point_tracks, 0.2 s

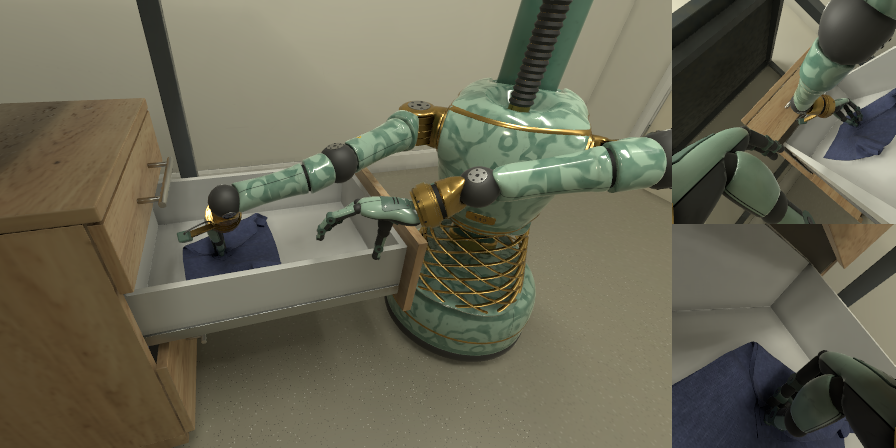R -255 53 746, -5 80 60, -49 -54 69, 0, tips 12 28 105, 18 40 105, 3 41 105. L 23 30 533, -49 71 51, 87 39 30, 81, tips 13 10 103, 18 -89 104, 3 -89 105. Camera 820, 4 -81 -59
0: (209.0, 201.2, 0.675)
1: (219.5, 249.9, 0.739)
2: (217.2, 244.6, 0.753)
3: (0.012, 0.028, 0.105)
4: (0.018, 0.040, 0.105)
5: (0.003, 0.041, 0.105)
10: (393.7, 183.0, 0.473)
11: (376.3, 253.5, 0.549)
12: (321.0, 229.8, 0.518)
13: (0.013, 0.010, 0.103)
14: (0.018, -0.089, 0.104)
15: (0.003, -0.089, 0.105)

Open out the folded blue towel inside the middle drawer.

0: (208.1, 198.2, 0.671)
1: (218.7, 247.4, 0.736)
2: (216.4, 242.0, 0.750)
3: (0.014, 0.044, 0.100)
4: (0.017, 0.032, 0.102)
5: (0.003, 0.037, 0.103)
10: (393.4, 183.2, 0.473)
11: (376.0, 253.7, 0.548)
12: (320.7, 229.9, 0.518)
